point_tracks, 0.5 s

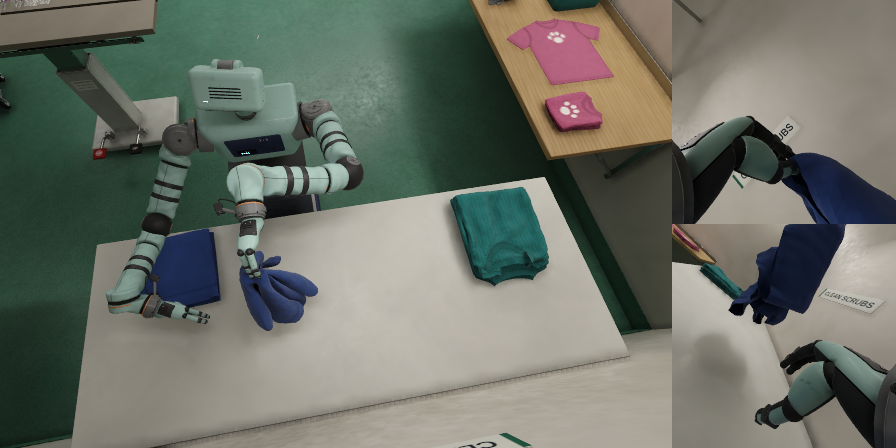R -422 279 951, 44 43 79, 85 9 -52, 60, tips 13 3 105, 18 75 106, 3 76 105. L -175 105 664, 12 91 40, -12 -38 92, 0, tips 13 -29 105, 18 -41 105, 3 -41 107. Base. Camera 1147, 0 -37 -93
0: (162.9, 305.4, 0.857)
1: (189.3, 311.0, 0.972)
2: (205.5, 317.3, 0.931)
3: (0.013, 0.003, 0.105)
4: (0.018, 0.075, 0.106)
5: (0.003, 0.076, 0.105)
10: (239.6, 221.0, 0.617)
11: (253.6, 269.9, 0.673)
12: (252.5, 274.8, 0.655)
13: (0.013, -0.029, 0.105)
14: (0.018, -0.041, 0.105)
15: (0.003, -0.041, 0.107)
base: (0.000, 0.000, 0.000)

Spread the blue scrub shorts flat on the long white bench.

0: (162.9, 305.2, 0.857)
1: (189.3, 310.8, 0.972)
2: (205.5, 317.2, 0.931)
4: (0.018, 0.076, 0.105)
10: (239.7, 220.4, 0.616)
11: (253.6, 269.4, 0.673)
12: (252.5, 274.3, 0.655)
13: (0.018, -0.070, 0.080)
14: (0.014, -0.014, 0.088)
15: (0.005, -0.024, 0.096)
